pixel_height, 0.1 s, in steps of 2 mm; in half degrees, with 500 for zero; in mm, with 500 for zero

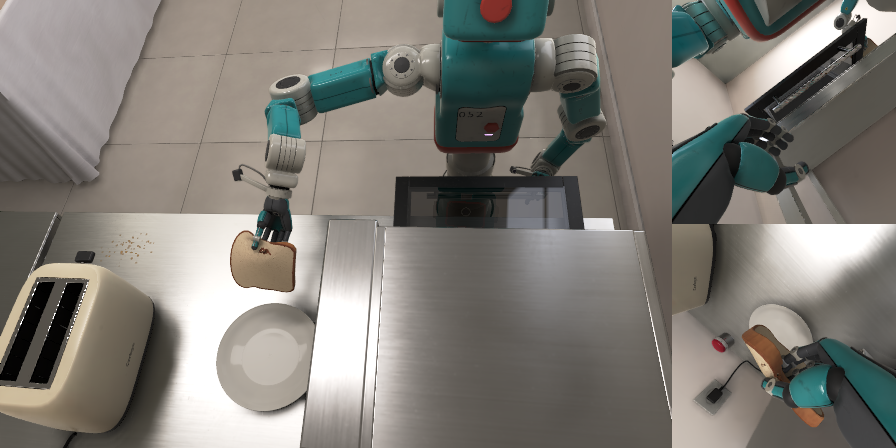R -244 725 381, -33 -3 -94, -1 100 -3, 12, tips 12 22 83, 14 40 83, 3 48 83, -8 40 80, -18 41 72. L 293 1057 636, -47 15 -87, 2 99 16, 22, tips 10 -14 82, 14 -47 82, 3 -47 82, -8 -47 80, -18 -48 72. Camera 1814, -13 86 49, 99 15 0

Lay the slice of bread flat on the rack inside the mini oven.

R258241546496494502499t500500500i500500500m500500500r500500500l500500500 L528197379t499501500i500500500m500499500r500500500l500500500
